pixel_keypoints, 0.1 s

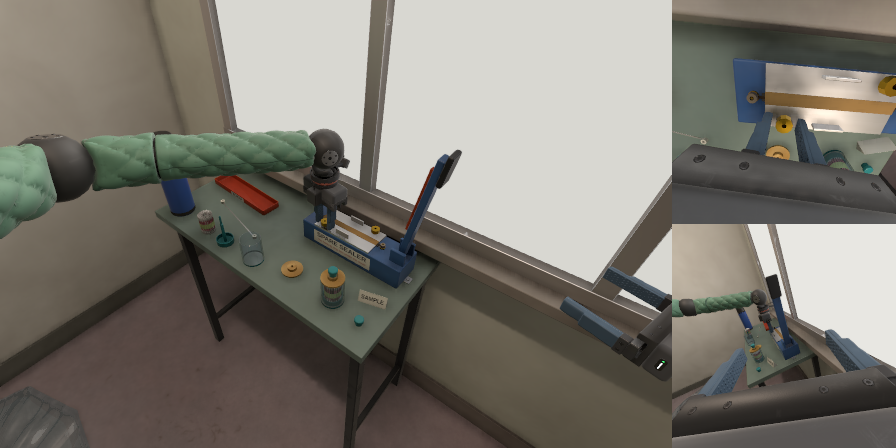R 377 98 534, -54 -50 68, 84 -30 45, 110. L -28 -9 951, -1 76 65, 69 48 -54, 33. Camera 1408, 1 -76 -65

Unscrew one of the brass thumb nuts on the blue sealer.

R851688500731626500777575500 L488435500493502496483485503
